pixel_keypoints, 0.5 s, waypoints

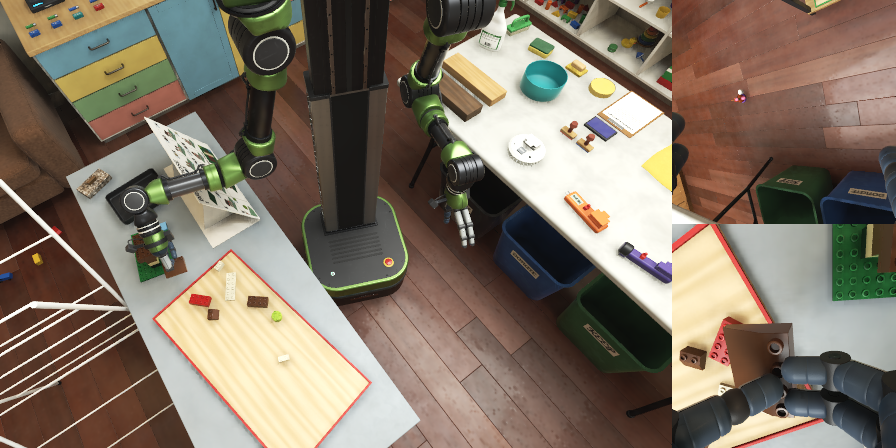R -500 112 1296, 7 56 82, -39 -74 54, 0, tips 0 -9 129, 12 7 130, -12 7 131. L 366 19 1287, 17 86 48, -19 -45 87, 126, tips 0 75 145, 12 -74 147, -12 -73 147. Base. Camera 2107, -3 -47 -88

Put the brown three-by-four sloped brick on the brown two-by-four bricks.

R286491533305527531304519531t500513490i500488492m500493497 L617455500609492500630525500 B500500500
